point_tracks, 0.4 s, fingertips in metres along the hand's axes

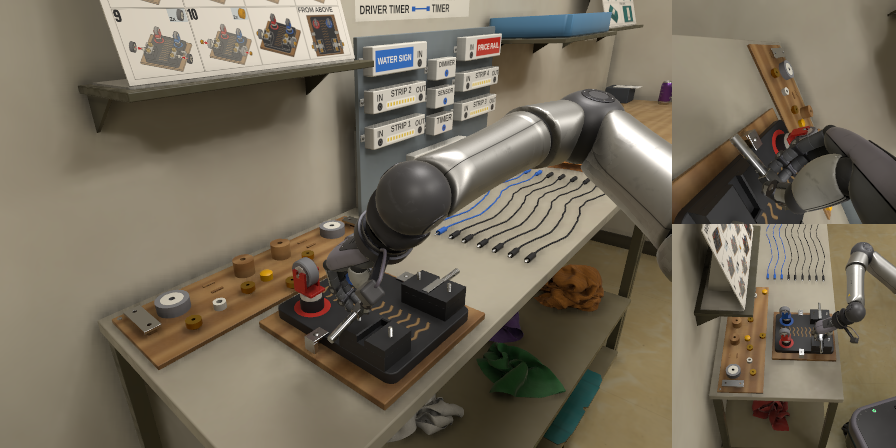R 28 102 574, 21 80 56, -76 -23 61, 7, tips 12 30 105, 19 49 105, 4 48 106, -9 36 47. Base. Camera 426, -5 -91 -40
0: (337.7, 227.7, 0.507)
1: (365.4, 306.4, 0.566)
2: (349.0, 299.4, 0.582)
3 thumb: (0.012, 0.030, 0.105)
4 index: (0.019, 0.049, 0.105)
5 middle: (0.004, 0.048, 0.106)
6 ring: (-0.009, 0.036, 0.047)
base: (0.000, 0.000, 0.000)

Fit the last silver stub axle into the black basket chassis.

0: (345.4, 239.6, 0.510)
1: (372.0, 315.3, 0.570)
2: (359.6, 310.1, 0.583)
3 thumb: (0.013, 0.051, 0.096)
4 index: (0.018, 0.040, 0.102)
5 middle: (0.004, 0.037, 0.101)
